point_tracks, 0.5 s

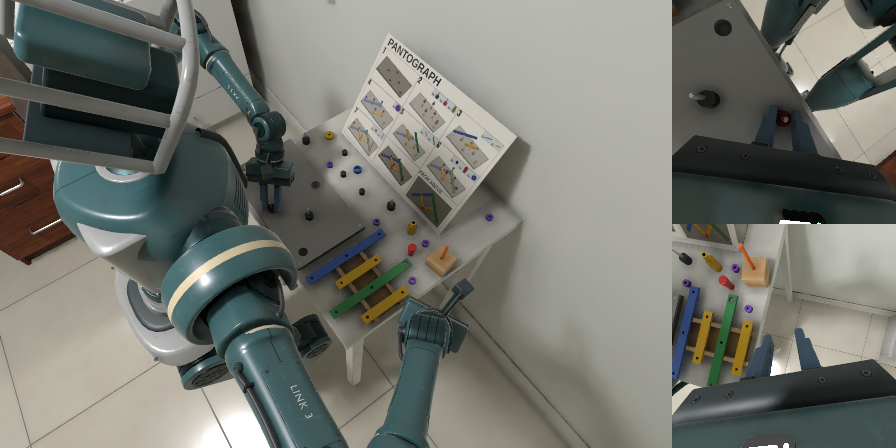R 197 180 825, 29 5 95, 86 41 -29, 31. L -165 -45 1068, -6 86 51, -98 -14 12, 21. Base. Camera 928, -4 -50 -87
0: (430.6, 325.3, 0.710)
1: (423.3, 308.3, 0.832)
2: (447.3, 320.6, 0.818)
10: (269.1, 161.5, 1.007)
11: (262.5, 204.3, 1.071)
12: (277.9, 206.4, 1.066)
base: (0.000, 0.000, 0.000)

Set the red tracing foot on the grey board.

10: (269.2, 162.3, 1.010)
11: (259.8, 204.6, 1.074)
12: (280.8, 207.5, 1.068)
